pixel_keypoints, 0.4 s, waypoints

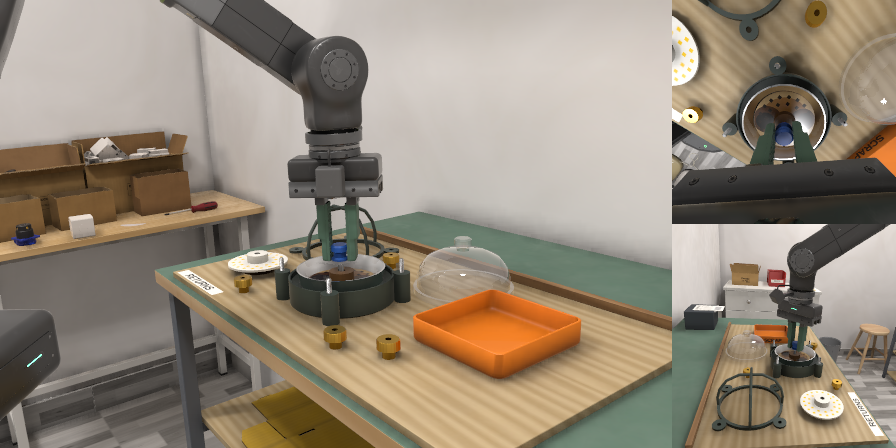R 5 34 787, 5 97 24, 98 -1 -20, 21. Camera 298, -5 -97 -24

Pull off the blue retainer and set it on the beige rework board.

R500387488497529484512529490
